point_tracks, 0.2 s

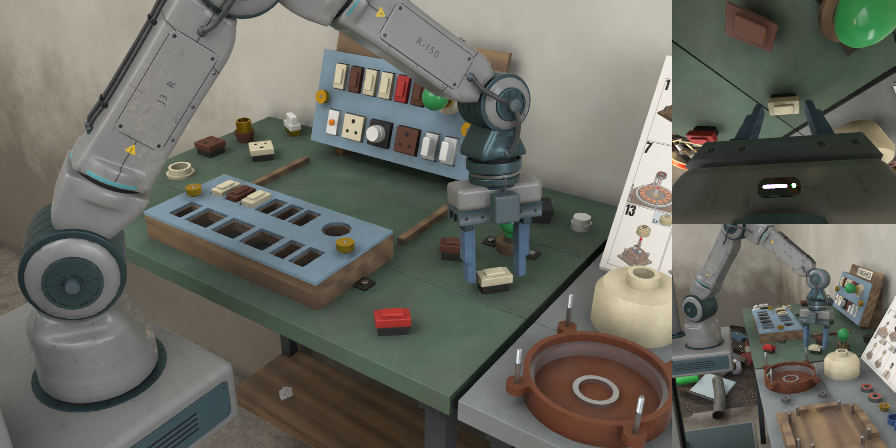R 210 59 1007, 7 95 31, 98 -13 16, 59. Camera 565, -4 -88 -47
0: (493.0, 180.4, 0.969)
1: (465.4, 272.0, 1.001)
2: (521.7, 263.9, 1.013)

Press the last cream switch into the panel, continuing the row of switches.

0: (493.0, 180.5, 0.969)
1: (475.6, 270.6, 1.003)
2: (511.8, 265.4, 1.011)
